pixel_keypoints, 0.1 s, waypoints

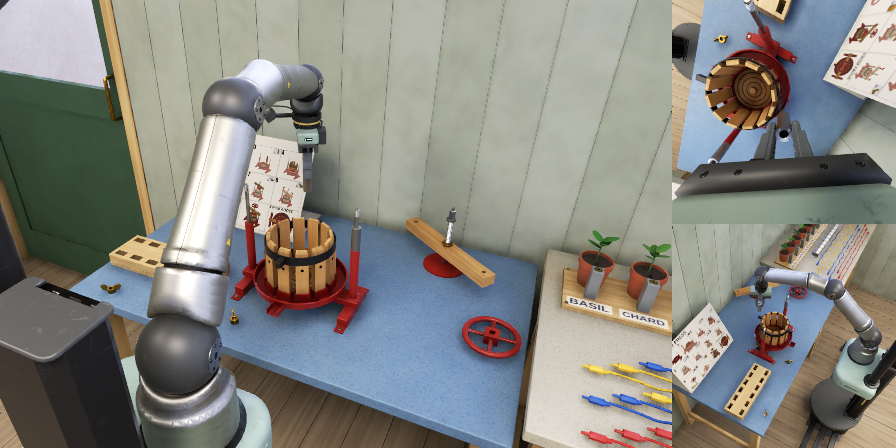R -71 -130 1240, -2 86 51, -11 -51 85, 21. Base. Camera 832, 2 -86 -51

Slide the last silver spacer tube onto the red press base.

R441323465443398473443394459 B500501500
